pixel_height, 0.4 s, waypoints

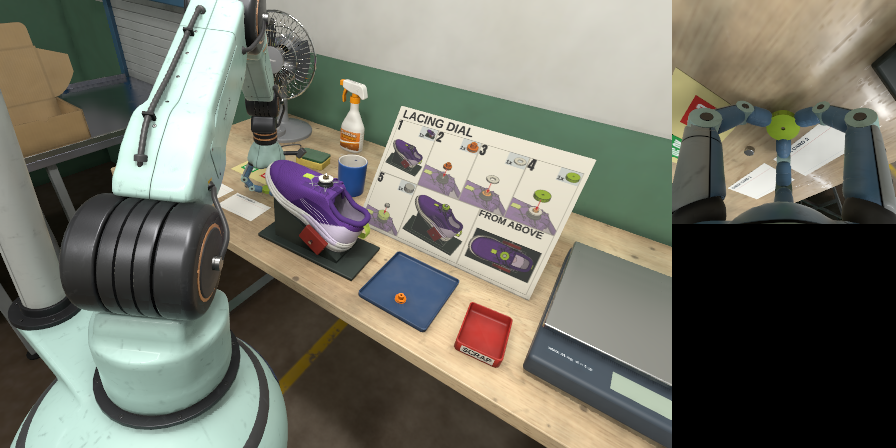R -154 560 898, 0 100 -1, -38 0 -93, 28, tips 0 -23 132, 19 11 132, -19 11 132. Base. Camera 572, 3 59 81, 100 -6 0

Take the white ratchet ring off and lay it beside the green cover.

R268195000500500500485t500503499i496498498m504498498 B500500500
